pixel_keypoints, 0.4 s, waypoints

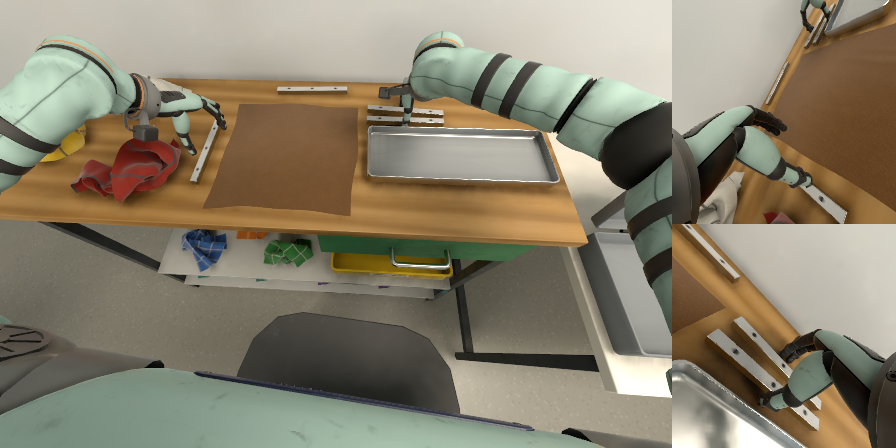R 162 -262 618, 2 43 90, 10 -90 43, 58, tips 12 4 104, 18 74 106, 4 74 106. L -255 -172 516, 2 44 90, -54 76 -35, 68, tips 13 0 105, 18 -79 106, 3 -82 105. Base. Head 8 55. Camera 1313, -2 -43 -90

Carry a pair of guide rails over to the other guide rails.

R580262506567350509567321501t500505500i500496500m500496500 L330279512348378519384349501t500499499i500501500m500505500 B500500500 E501500
